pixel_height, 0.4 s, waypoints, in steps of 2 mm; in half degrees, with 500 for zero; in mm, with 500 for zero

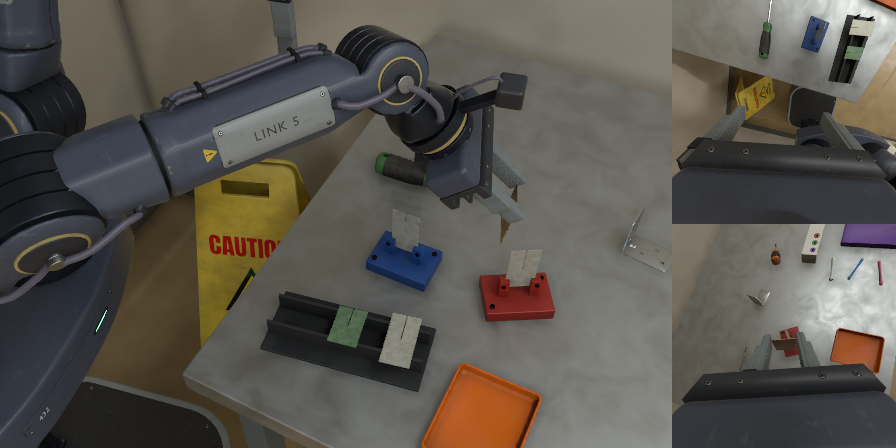R 160 597 548, 63 78 2, -14 14 -98, 35. L -57 496 741, 0 100 0, -29 0 -96, 110. Camera 1663, -3 76 65, 100 4 0

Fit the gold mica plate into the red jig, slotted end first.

R529198527484484489466 L305014583500500500500
